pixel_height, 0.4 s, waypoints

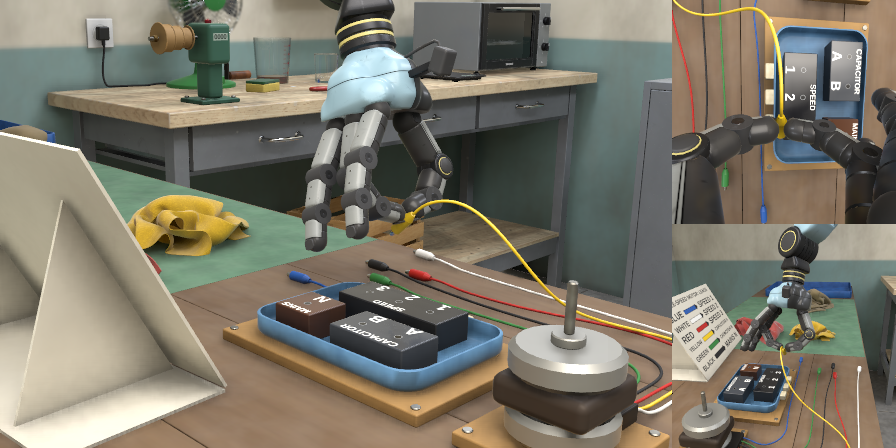R 71 213 855, 20 92 -34, -74 -8 -67, 4, tips 0 -17 158, 30 95 176, 0 10 161, -30 95 176. Base. Camera 333, 0 25 97, 100 -1 0

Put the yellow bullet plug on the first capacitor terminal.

R399231120461524475496t500517489i500501500m500474481r500501499 B500500500
